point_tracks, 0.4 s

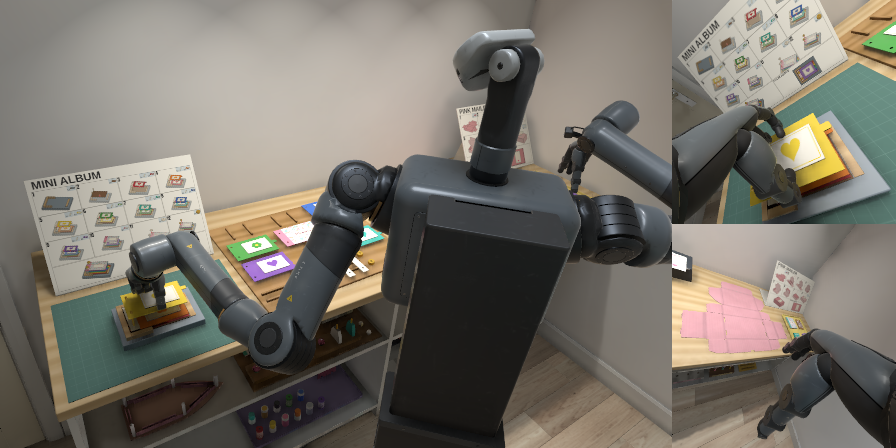R 617 -121 1246, -7 85 52, 21 -50 84, 96, tips 17 -13 122, 29 106 123, 6 107 125, -18 107 121. L -436 178 1133, -4 85 53, 64 43 -63, 31, tips 18 -14 109, 27 -78 109, 6 -45 63, -14 -43 56. Base. Camera 847, 7 -85 -52
0: (585.1, 133.9, 1.183)
1: (573.8, 186.7, 1.197)
2: (565.0, 168.2, 1.294)
3: (0.017, -0.013, 0.122)
4: (0.029, 0.106, 0.123)
5: (0.006, 0.107, 0.125)
6: (-0.018, 0.107, 0.121)
10: (144.6, 256.9, 1.070)
11: (157.3, 303.1, 1.117)
12: (148.9, 291.9, 1.149)
13: (0.018, -0.014, 0.109)
14: (0.027, -0.078, 0.109)
15: (0.006, -0.045, 0.063)
16: (-0.014, -0.043, 0.056)
base: (0.000, 0.000, 0.000)

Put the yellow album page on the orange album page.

0: (585.0, 134.0, 1.183)
1: (573.8, 186.7, 1.197)
2: (565.0, 168.2, 1.295)
10: (145.8, 265.9, 1.083)
11: (157.0, 309.4, 1.135)
12: (151.2, 301.5, 1.157)
13: (0.019, -0.021, 0.108)
14: (0.026, -0.072, 0.108)
16: (-0.013, -0.043, 0.056)
